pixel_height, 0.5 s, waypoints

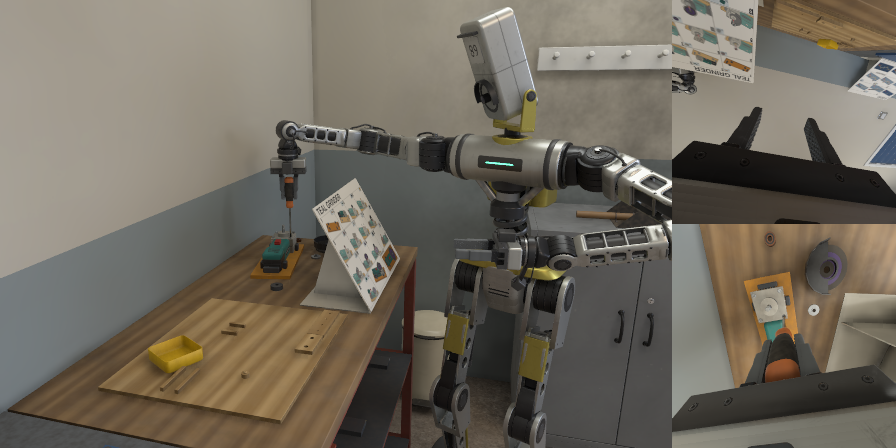R -155 375 1689, -1 100 1, 100 1 -3, 29. L 267 369 1105, -99 0 16, -16 0 -99, 60. Base. Camera 584, 0 27 96, 100 1 0

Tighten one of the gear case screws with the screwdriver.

R288196205500548500490 L459248215500500500500 B500500500
